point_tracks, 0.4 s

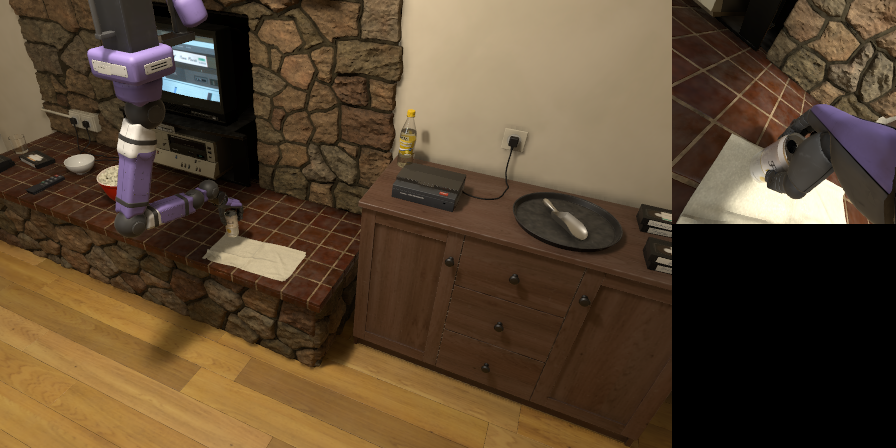R -448 -20 1978, -4 82 56, 50 -47 72, 42, tips 16 17 122, 21 72 123, 4 75 123, -12 68 120, -27 69 108. Base. Camera 1241, 3 -83 -56
0: (226.7, 193.9, 1.910)
1: (224.5, 221.7, 1.955)
2: (234.2, 214.9, 2.000)
3: (0.016, 0.017, 0.122)
4: (0.021, 0.072, 0.123)
5: (0.004, 0.075, 0.123)
6: (-0.012, 0.068, 0.120)
7: (-0.027, 0.069, 0.108)
base: (0.000, 0.000, 0.000)

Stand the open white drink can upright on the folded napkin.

0: (241.9, 201.9, 1.876)
1: (240.0, 228.9, 1.928)
2: (248.5, 224.0, 1.959)
3: (0.016, 0.032, 0.119)
4: (0.021, 0.065, 0.122)
5: (0.005, 0.066, 0.121)
